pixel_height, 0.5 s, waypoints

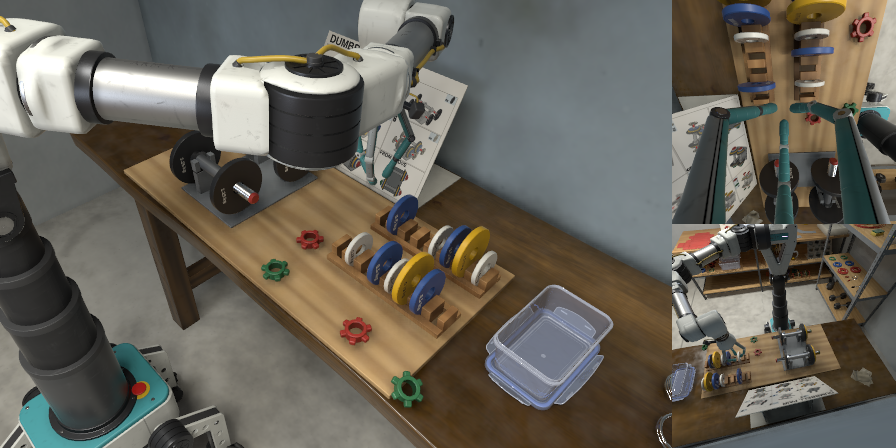R 75 605 830, 0 100 0, -98 0 -21, 22, tips 0 -18 199, 15 8 199, -14 8 199. Base. Camera 797, 0 66 75, 100 0 0

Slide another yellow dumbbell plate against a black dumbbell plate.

R462198190499596500503t500499500i502501501m498501501 B500500500
